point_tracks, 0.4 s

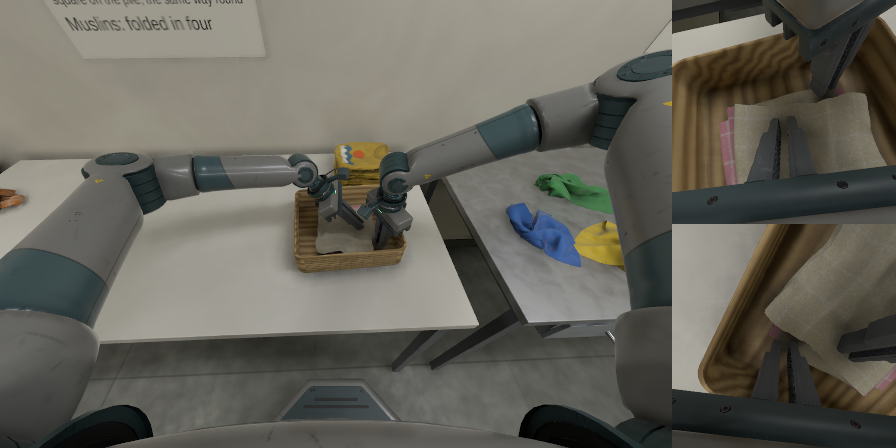R 133 52 690, 2 61 79, -48 -69 55, 10. L 73 -1 728, 62 51 60, -1 76 -65, 10. Base. Head 0 49. Camera 576, 0 -66 -75
0: (385.5, 214.8, 0.595)
1: (382.3, 244.2, 0.682)
2: (376.4, 236.8, 0.698)
10: (334.6, 201.1, 0.657)
11: (358.2, 226.3, 0.719)
12: (357.7, 219.1, 0.738)
base: (0.000, 0.000, 0.000)
head: (-0.001, 0.850)

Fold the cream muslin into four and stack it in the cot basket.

0: (385.4, 215.5, 0.597)
1: (382.2, 244.8, 0.683)
2: (376.3, 237.5, 0.699)
10: (335.6, 199.3, 0.663)
11: (358.9, 224.4, 0.725)
12: (358.3, 217.3, 0.745)
head: (-0.001, 0.848)
